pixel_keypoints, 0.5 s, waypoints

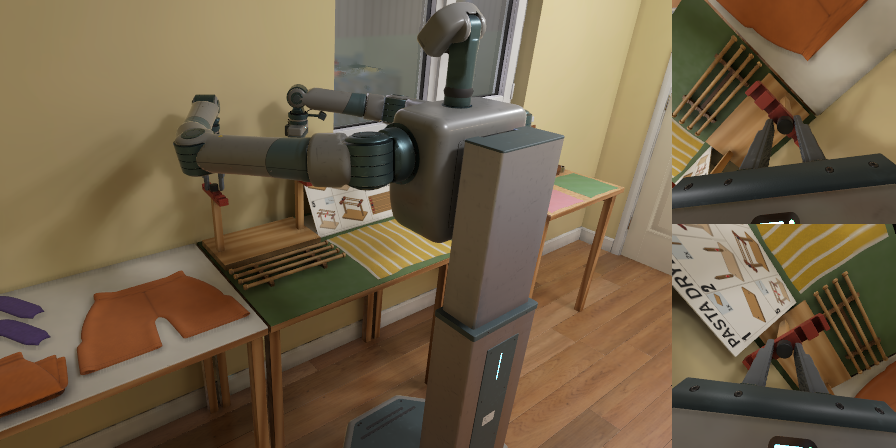R -134 -199 1737, -2 90 44, -14 43 -89, 36. L -396 -123 1570, -1 90 44, -100 -2 2, 36. Base. Camera 1622, 2 -90 -44

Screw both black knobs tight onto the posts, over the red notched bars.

R462368500456415492468418508 L375389500373446484383437515 B500500500
